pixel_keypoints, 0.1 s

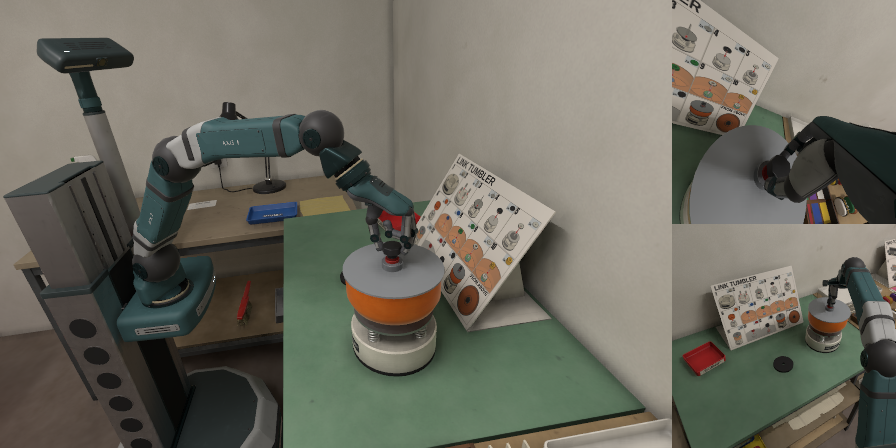R 102 40 668, 8 89 44, 91 12 -40, 17, tips 16 25 125, 15 71 125, 7 43 70. Camera 575, -8 -89 -44

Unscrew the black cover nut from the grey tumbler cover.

R553439500549530496560532505t497513497i501489498m500500499
